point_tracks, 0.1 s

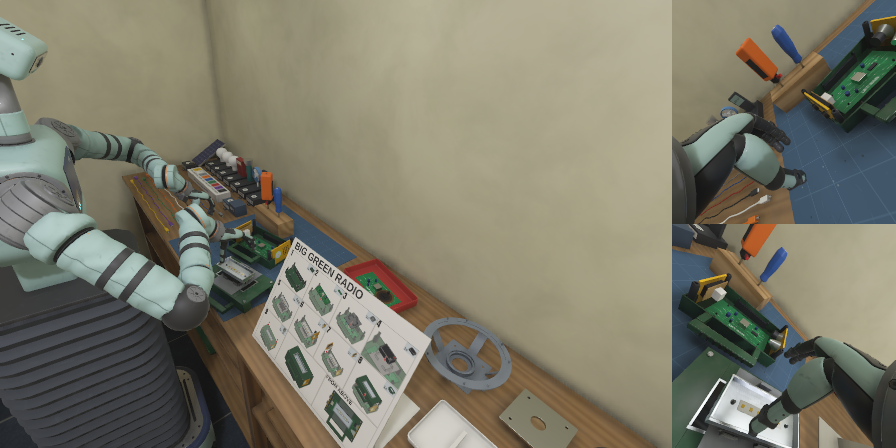R -309 91 1042, 3 82 58, 76 -39 52, 81, tips 13 -11 103, 18 89 104, 3 90 105. L -481 -34 1216, -4 86 51, -60 39 -70, 38, tips 12 -14 105, 18 -65 106, 3 -64 105. Base. Camera 738, 4 -86 -51
0: (228.2, 220.6, 0.972)
1: (221.3, 259.2, 1.016)
2: (250.7, 245.1, 1.068)
3: (0.013, -0.011, 0.103)
4: (0.018, 0.089, 0.104)
5: (0.003, 0.090, 0.105)
10: (197.8, 183.6, 1.154)
11: (196.3, 216.8, 1.195)
12: (210.3, 210.9, 1.236)
13: (0.012, -0.014, 0.105)
14: (0.018, -0.065, 0.106)
15: (0.003, -0.064, 0.105)
base: (0.000, 0.000, 0.000)

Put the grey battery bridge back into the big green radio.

0: (226.4, 225.8, 0.964)
1: (219.3, 264.6, 1.007)
2: (249.1, 250.3, 1.059)
3: (0.013, -0.010, 0.103)
4: (0.018, 0.090, 0.104)
5: (0.003, 0.089, 0.105)
10: (197.8, 183.7, 1.154)
11: (196.3, 216.8, 1.195)
12: (210.3, 210.9, 1.236)
13: (0.013, -0.014, 0.105)
